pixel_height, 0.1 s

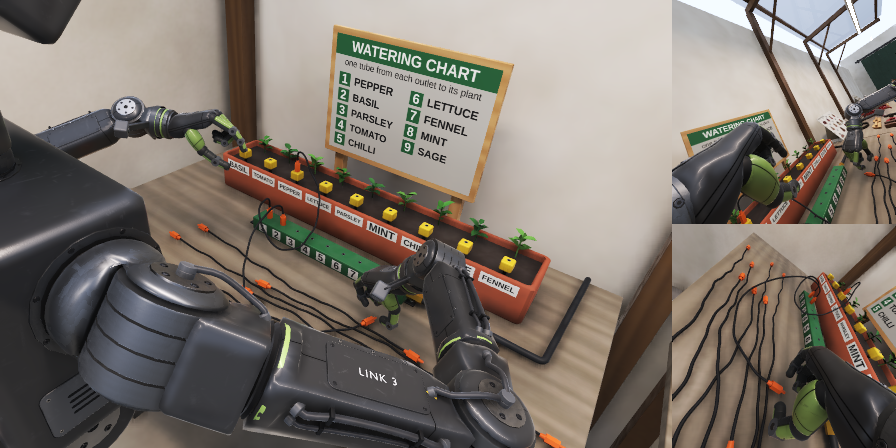R 124 629 632, 0 100 0, -58 0 82, 23, tips 16 20 106, 17 73 108, 6 43 74, -10 40 66, -22 39 59. L -177 411 841, 73 64 -21, -67 74 -7, 23, tips 15 -20 125, 16 -73 125, 6 -43 75, -10 -40 66, -21 -39 59. Base. Camera 664, 4 56 83, 100 -8 0

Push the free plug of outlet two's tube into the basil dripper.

R371317018500500500496t501503500i500495500m500500500r500500500l501500499 L232154253500500500499t500500500i500500500m501500500r500500500l500500500 B500500500
